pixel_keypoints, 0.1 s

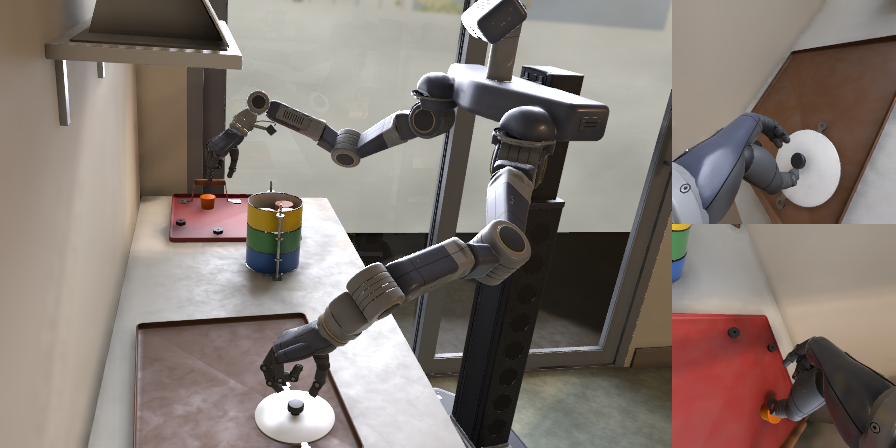R -336 -139 1807, -22 86 46, -66 22 -72, 36, tips 15 11 124, 15 82 126, 6 44 74, -10 40 66, -21 39 59. L -65 267 1033, -8 92 37, 96 17 -20, 42, tips 15 -18 124, 24 -75 126, 6 -75 125, -9 -40 66, -21 -39 60. Base. Camera 706, 9 -92 -37

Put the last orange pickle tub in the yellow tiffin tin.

R384378521387430524368435521t500500500i500500500m500500500r500500500l500500500 L465645500477745500444734499t500500500i500501499m500500500r500500500l500500500 B500500500
